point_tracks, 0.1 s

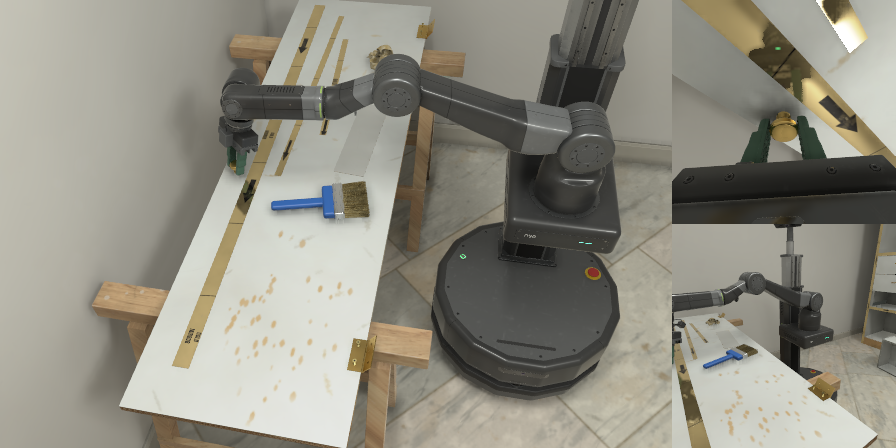R -255 -148 1595, -16 75 64, 61 59 -53, 31. Camera 1876, -4 -64 -76
0: (237.8, 124.8, 1.517)
1: (229.7, 159.4, 1.608)
2: (240.1, 170.2, 1.581)

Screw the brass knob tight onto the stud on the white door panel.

0: (238.0, 124.4, 1.517)
1: (232.9, 162.2, 1.599)
2: (237.0, 166.5, 1.589)
